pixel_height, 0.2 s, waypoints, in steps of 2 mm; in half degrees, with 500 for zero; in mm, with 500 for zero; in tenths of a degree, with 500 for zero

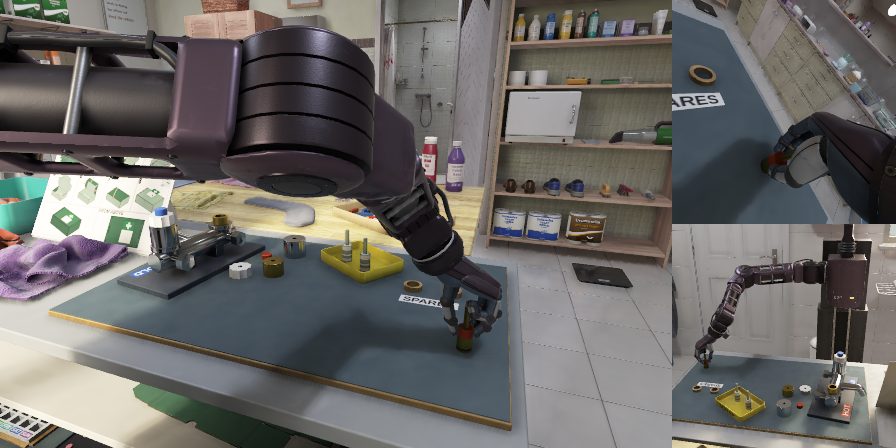R 177 307 505, 0 100 0, 99 0 12, 15, tips 13 24 105, 20 51 105, 5 52 105, -9 34 54, -18 33 49. Base. Camera 1155, 0 30 95, 100 1 0

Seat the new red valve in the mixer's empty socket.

R464314432500500500486t501513496i499494498m500493497r500500499l501500499 B500500500
